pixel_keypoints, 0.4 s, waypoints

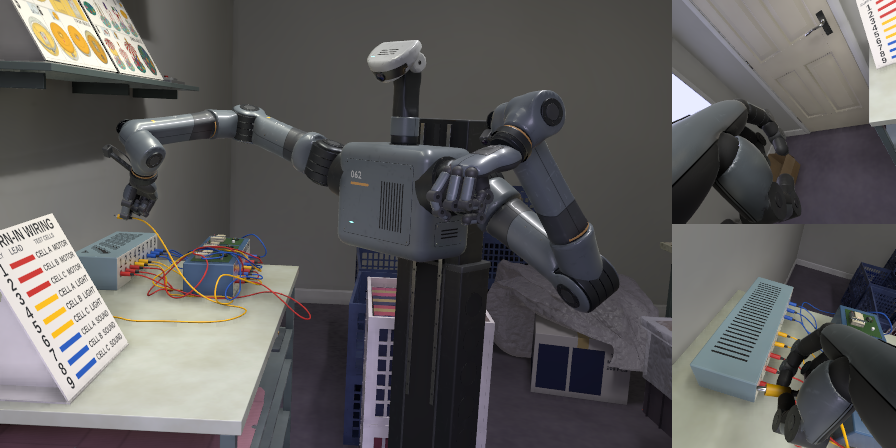R -528 -11 1771, -43 90 11, 12 -7 99, 0, tips 16 34 107, 25 54 109, 6 45 64, -14 43 57. L 184 0 1073, -20 98 4, 79 14 59, 10, tips 18 -28 107, 26 -65 109, 6 -44 75, -13 -40 67. Base. Camera 1307, 4 -99 -16

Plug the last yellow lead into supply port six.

R338413570319472573322473572t505513493i499487492m500500500r500500500 L636383500627501502611496499t500500499i500499500m500500500r500499500
